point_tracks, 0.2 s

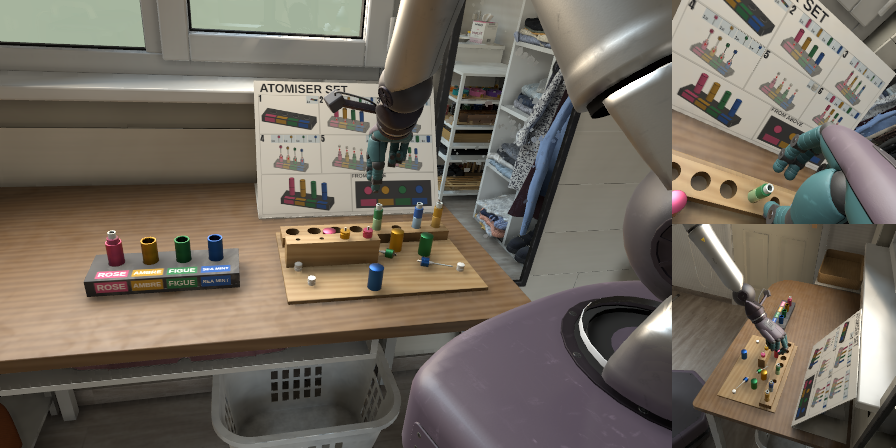R 74 -83 867, -7 85 52, 3 -52 85, 30, tips 15 24 125, 23 69 126, 6 69 125, -10 40 66, -22 39 60. Camera 479, 7 -88 -47
0: (382.2, 116.6, 0.804)
1: (375.0, 184.6, 0.845)
2: (373.9, 172.8, 0.888)
3: (0.015, 0.024, 0.125)
4: (0.023, 0.069, 0.126)
5: (0.006, 0.069, 0.125)
6: (-0.010, 0.040, 0.066)
7: (-0.022, 0.039, 0.060)

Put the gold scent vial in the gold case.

0: (415.0, 117.1, 0.826)
1: (405.7, 183.2, 0.868)
2: (405.2, 172.0, 0.910)
4: (0.023, 0.070, 0.126)
7: (-0.021, 0.039, 0.060)
